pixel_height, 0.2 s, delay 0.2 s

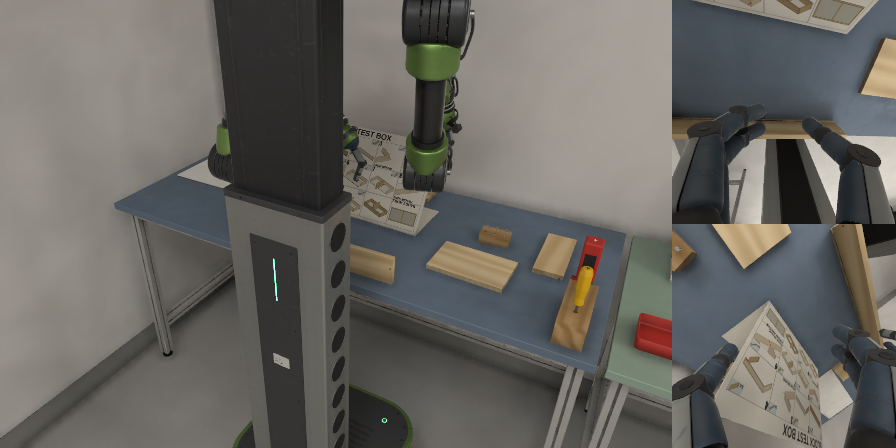R 275 632 1488, -27 96 -8, -83 -28 -48, 104, tips 0 -61 145, 12 60 147, -12 60 146. L 29 673 1439, 9 99 -5, 87 -11 -49, 40, tips 0 29 145, 12 -28 147, -12 -28 147. Base. Camera 905, 0 50 86, 100 1 0

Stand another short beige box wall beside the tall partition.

R463178222497534490501i500500500m500500500 L371147311492502486501t500500500i500500500m500500500 B500500500
